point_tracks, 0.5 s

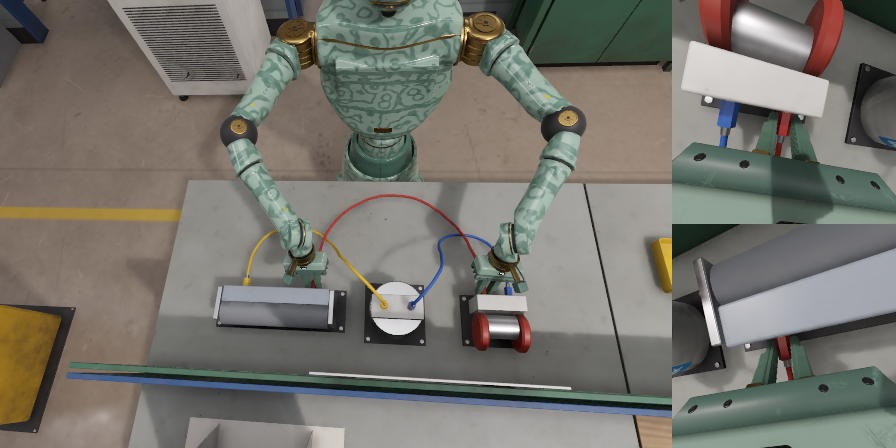R -63 174 1064, 18 72 68, -97 3 23, 18. L 402 183 1018, -8 71 69, -100 -8 -3, 18. Base. Camera 1104, -8 -37 -92
0: (303.0, 256.5, 0.983)
1: (319.3, 284.2, 1.059)
2: (306.4, 284.1, 1.068)
10: (499.7, 261.7, 0.935)
11: (475.7, 289.5, 1.018)
12: (489.6, 290.6, 1.019)
base: (0.000, 0.000, 0.000)

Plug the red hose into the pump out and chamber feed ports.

0: (302.9, 256.6, 0.982)
1: (322.4, 284.1, 1.057)
2: (303.4, 283.8, 1.070)
10: (499.9, 262.6, 0.933)
11: (472.6, 289.7, 1.017)
12: (493.0, 291.3, 1.018)
